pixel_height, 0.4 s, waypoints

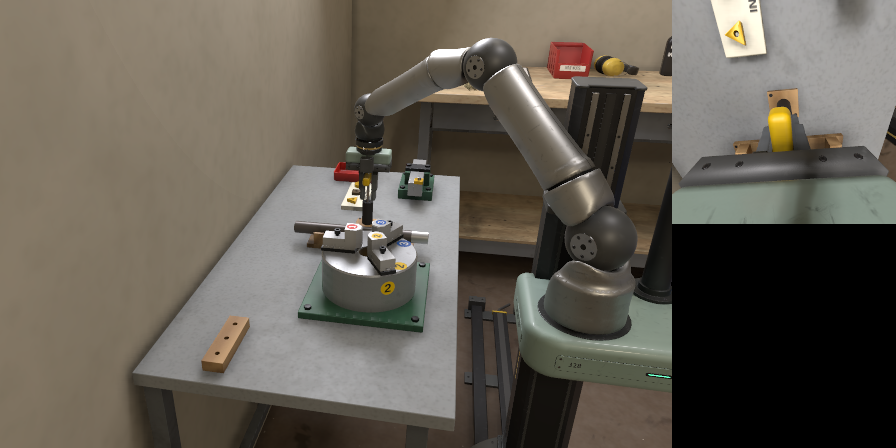R 82 584 1375, 0 100 0, 98 0 -20, 17. Base. Camera 677, 0 44 90, 100 0 0

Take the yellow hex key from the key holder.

R368174149500500500483 B500500500
